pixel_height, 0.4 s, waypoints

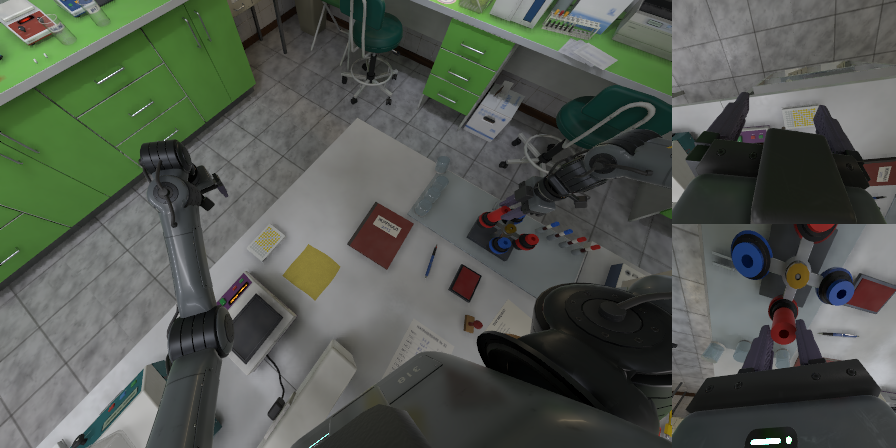R 535 638 294, -11 99 2, -16 0 -99, 34. L -379 585 305, -16 99 7, 84 10 53, 94. Camera 813, 0 93 36, 100 0 0

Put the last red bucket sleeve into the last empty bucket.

R499212154498500489492 L205198228
